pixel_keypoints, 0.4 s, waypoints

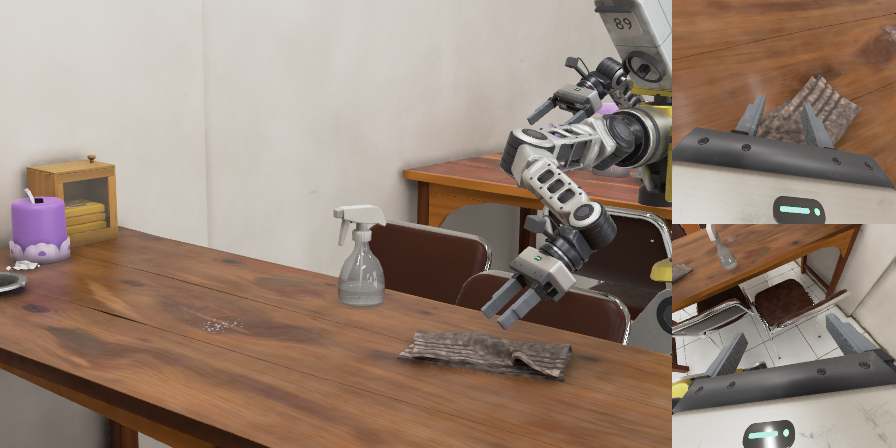R 501 -236 2520, -77 61 -20, -44 -28 85, 110. L 255 143 1681, -73 68 -8, -28 -20 94, 50. Camera 583, 0 -98 -21

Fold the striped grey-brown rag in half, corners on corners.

R746306500 L651588509592648524596667523
